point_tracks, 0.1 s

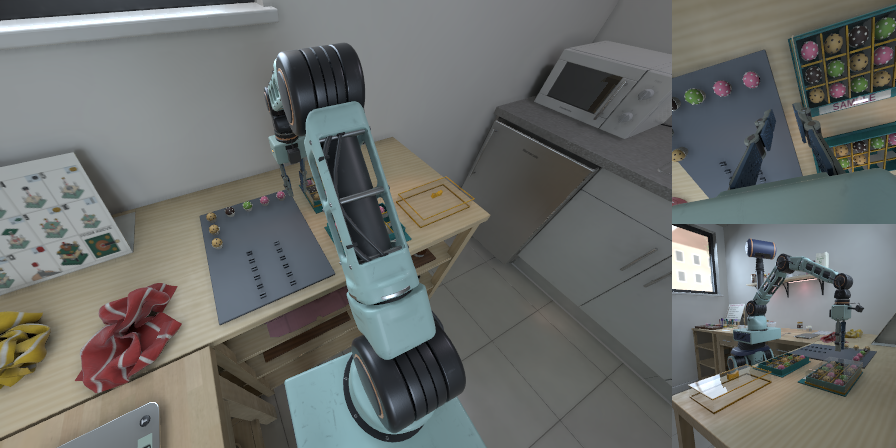R -130 -120 816, 2 66 75, 90 -35 28, 34. Base. Camera 626, 0 -66 -75
0: (289.9, 155.3, 0.726)
1: (287.8, 189.1, 0.809)
2: (303.2, 184.2, 0.824)
base: (0.000, 0.000, 0.000)

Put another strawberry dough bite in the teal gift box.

0: (275.0, 151.9, 0.745)
1: (274.3, 185.1, 0.828)
2: (289.6, 180.4, 0.844)
